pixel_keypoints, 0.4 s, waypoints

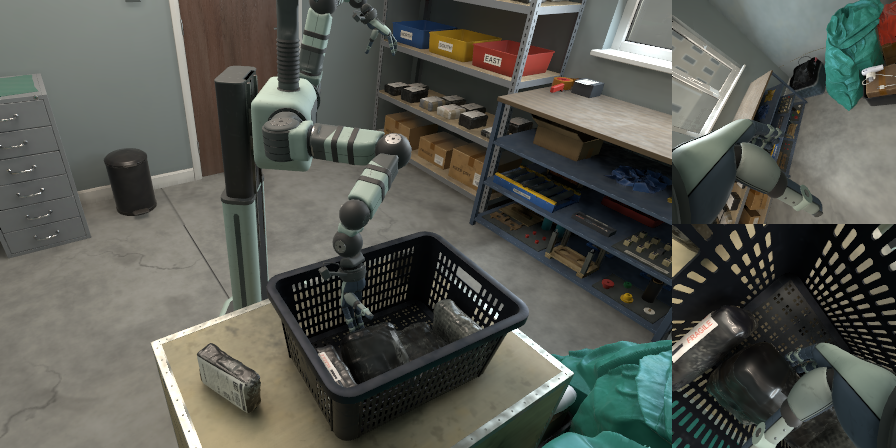R 59 241 1054, 39 85 -35, -27 47 84, 81, tips 11 -25 96, 18 91 103, 4 93 104, -11 91 102. L 165 -640 1671, -4 84 54, -100 -8 4, 81, tips 13 10 103, 18 -89 104, 3 -89 105, -11 -90 102. Base. Camera 927, 4 -84 -55

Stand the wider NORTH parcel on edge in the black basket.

R511575459541629447529655446t500499499i500501500m500497501r500499500 L546190500 B500500500
